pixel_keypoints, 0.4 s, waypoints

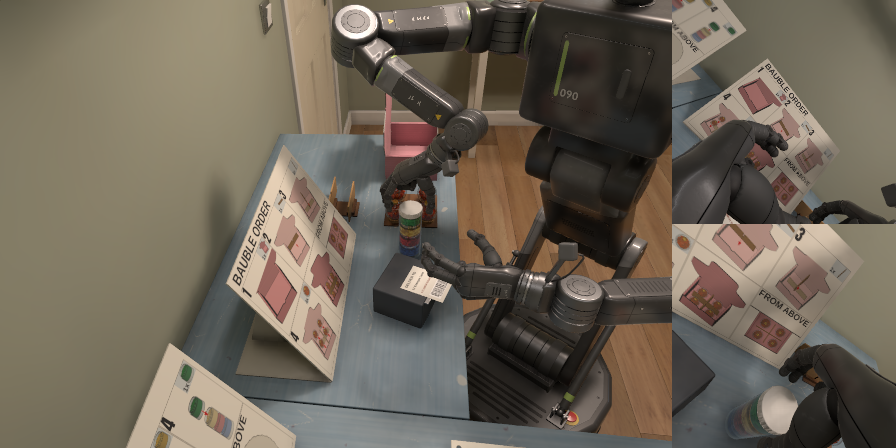R 163 -38 1092, 7 76 64, -96 -12 25, 73, tips 15 3 124, 24 90 126, 6 91 126, -10 40 66, -22 39 59. L 206 35 881, -39 -57 72, 92 -31 26, 78, tips 14 0 124, 24 -93 126, 6 -93 125, -10 -40 66, -21 -39 60. Base. Camera 829, -7 -76 -64

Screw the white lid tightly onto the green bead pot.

R574367461595443463549437465t500499500i500500500m500500500r500500500l500500500 L653594501637515501587542501t500500500i500500499m500500500r500500498l500500500 B500500500
